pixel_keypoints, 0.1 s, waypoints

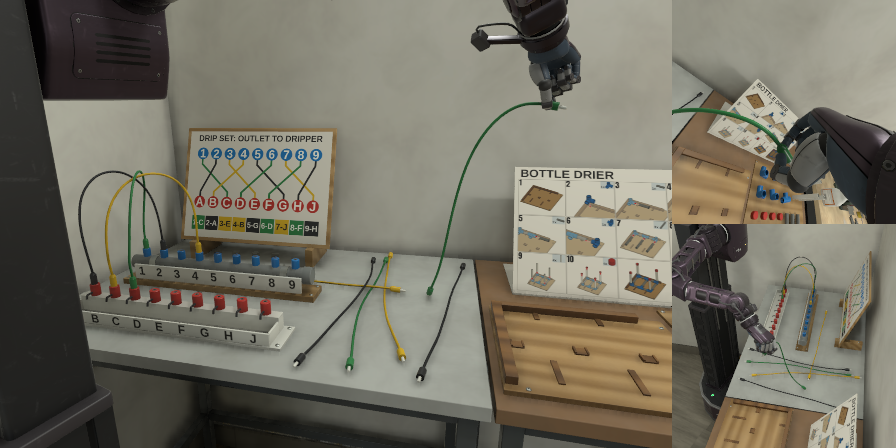R 342 -181 692, 27 93 25, 53 -36 77, 2, tips 15 28 90, 16 48 92, 6 38 52, -9 36 47, -18 35 43. Base. Camera 420, -1 -96 -27

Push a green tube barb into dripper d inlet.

R698218488691341491694339486t502512495i503486490m500499501r500500500l501499501 B500500500
